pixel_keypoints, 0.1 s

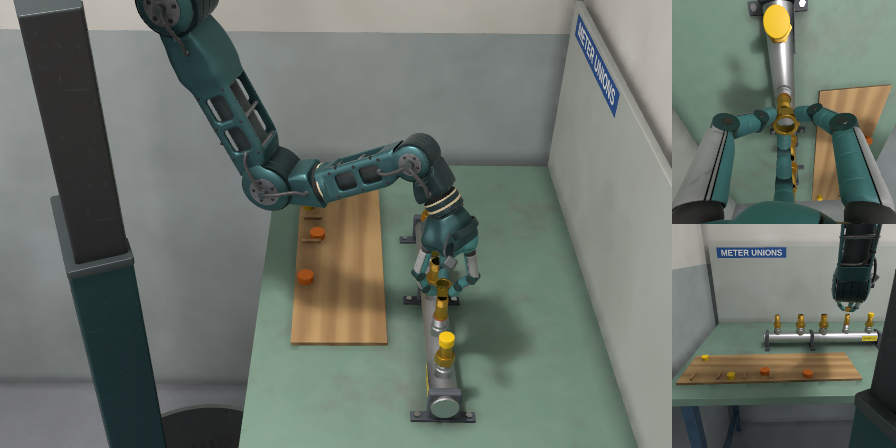R 185 104 1479, -1 80 60, -81 -35 46, 23, tips 0 -18 152, 19 11 152, -18 10 152. Base. Camera 1960, 0 -80 -60

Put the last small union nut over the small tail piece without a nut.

R612509502614597504599588499t500524485i470483479m530483479 B500500500
